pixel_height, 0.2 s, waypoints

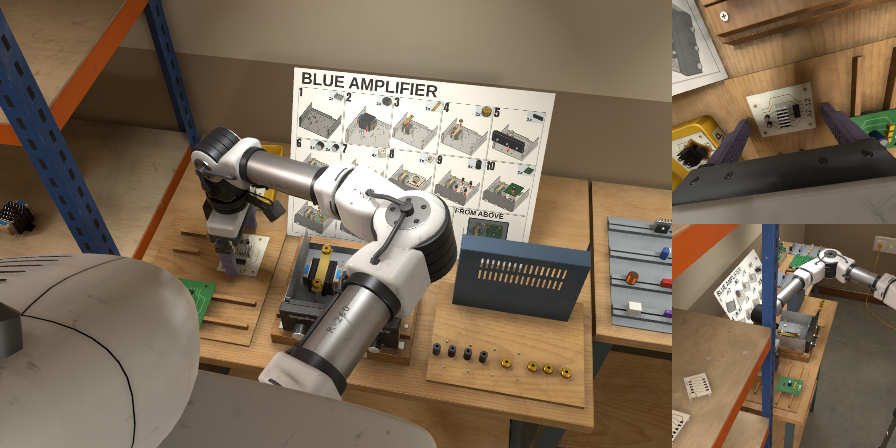R -206 929 719, 0 100 0, -21 0 -98, 98. Base. Camera 961, -3 77 63, 100 4 0

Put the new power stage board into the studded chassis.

R241248023500500500500
